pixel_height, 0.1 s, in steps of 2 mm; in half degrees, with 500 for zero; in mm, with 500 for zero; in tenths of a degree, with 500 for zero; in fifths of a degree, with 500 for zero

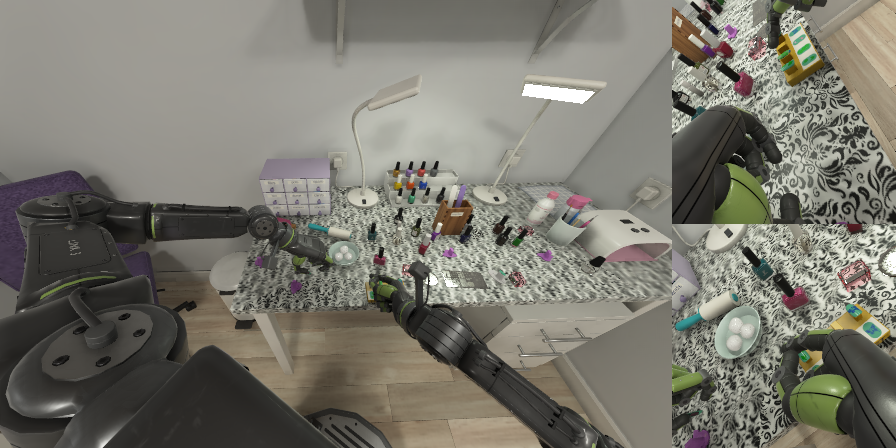R 67 493 296, -81 47 35, 55 42 72, 0, tips 33 78 95, 28 109 122, 5 40 64, -10 37 59, -22 37 55. L -63 538 383, 1 100 0, -99 1 -15, 17, tips 17 -24 106, 17 -69 108, 6 -43 75, -10 -40 66, -22 -39 60. Base. Head 31 42. Camera 1332, 0 67 74, 100 0 0

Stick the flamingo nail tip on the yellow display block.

R340293411493523504500t500500500i499500499m500500500r500500500l500500500 L328277389509506501501t500500500i500500500m500500500r500500500l500500500 B500500500 E500500
